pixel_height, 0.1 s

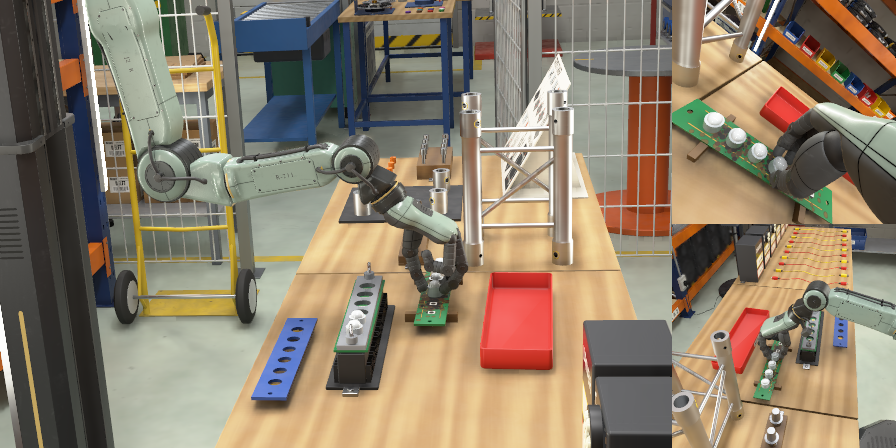R 132 690 1840, 0 100 0, 99 0 -16, 20, tips 19 36 149, 31 74 151, 8 74 151, -13 48 79. Camera 736, -2 30 95, 100 6 0

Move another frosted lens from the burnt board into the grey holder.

R433280048500500500484t501508497i499496498m500498498r500500499
